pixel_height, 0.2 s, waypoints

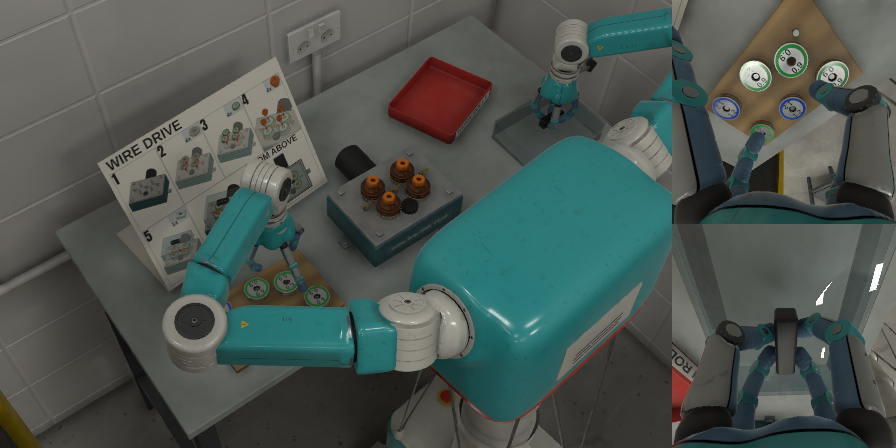R 456 1382 1313, -1 100 -1, -15 -1 -99, 21, tips 0 -15 121, 20 0 122, 0 19 123, -17 0 122. L -129 1311 899, 0 100 0, 81 0 59, 60, tips 0 37 124, 93 0 111, 0 -36 123, -92 0 112. Base. Camera 1453, -1 80 60, 100 1 0

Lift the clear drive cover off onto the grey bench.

R551116070500500500486t500509496i485501493m500484493r515501493 L274255142500500500501i503500497m500500500r496500496
